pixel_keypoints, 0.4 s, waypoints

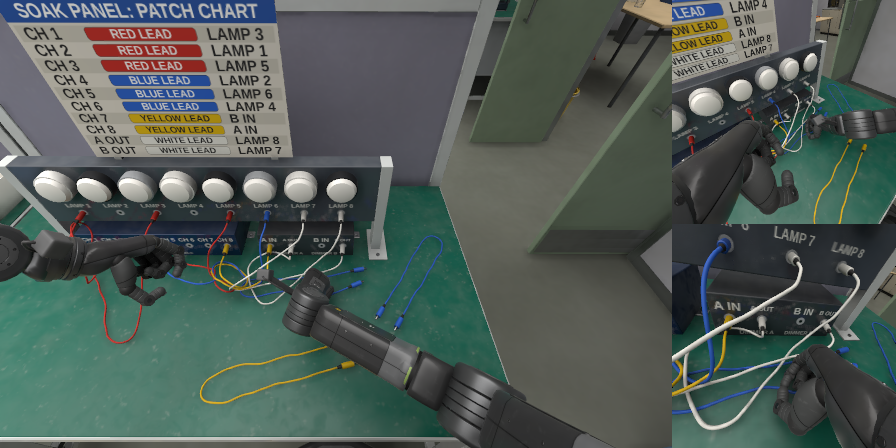R -89 173 780, -37 48 80, 47 -65 60, 0, tips 19 38 106, 19 51 108, 7 43 73, -10 40 65, -21 39 58. L -275 106 524, 45 74 49, -31 65 -69, 13, tips 18 -27 107, 17 -66 108, 7 -44 75, -10 -40 66, -22 -39 59. Base. Head 0 47. Camera 1485, 0 -68 -73

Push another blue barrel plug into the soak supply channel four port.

R479581494462610494466601494t502519487i504482486m500500496r500500496l500501496 L281515501330604498345578504t500500500i500500500m500500500r500500501l500500500
